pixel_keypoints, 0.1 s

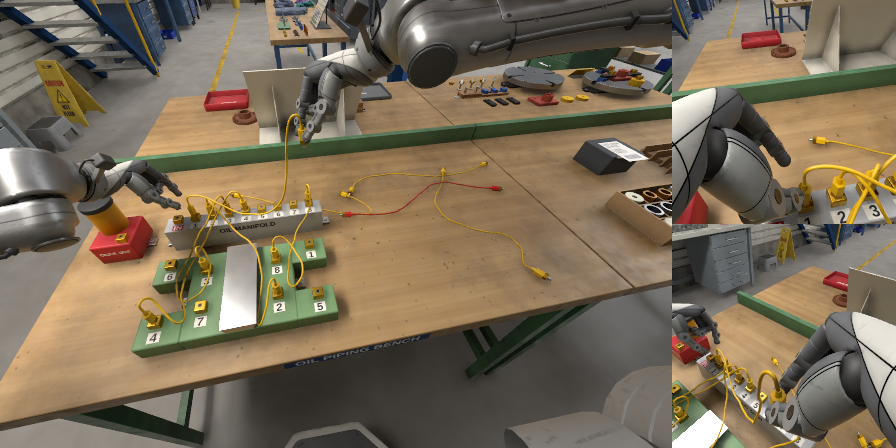R -55 -161 455, -43 79 42, -54 -61 59, 2, tips 16 37 134, 17 62 136, 7 48 68, -11 47 60. L -364 -59 598, 47 44 76, 32 72 -62, 13, tips 15 -30 134, 17 -71 135, 7 -47 78, -11 -43 71. Base. Head -9 46. Camera 536, 0 -69 -72

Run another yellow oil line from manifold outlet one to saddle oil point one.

R497249500470362504465357497t507515496i502484495m500500500r500500500 L265388447326452459327440453t500500500i500500500m500500502r500501500 B500500500
